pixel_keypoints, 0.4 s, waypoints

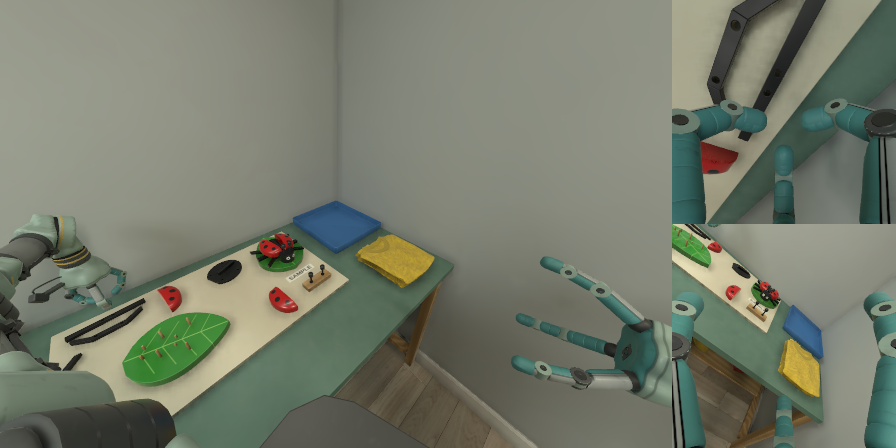R 294 136 333, -75 -24 62, 63 -55 55, 142, tips 0 -82 147, 71 41 147, -71 41 147. L -653 218 641, -1 84 54, -96 15 -25, 33, tips 0 25 132, 21 -12 132, -21 -12 132. Base. Camera 584, 0 -85 -53

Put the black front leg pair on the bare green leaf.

R828711500686707500702579500 L245585457265628478277633446t500495498i492505497m508505497 B500500500
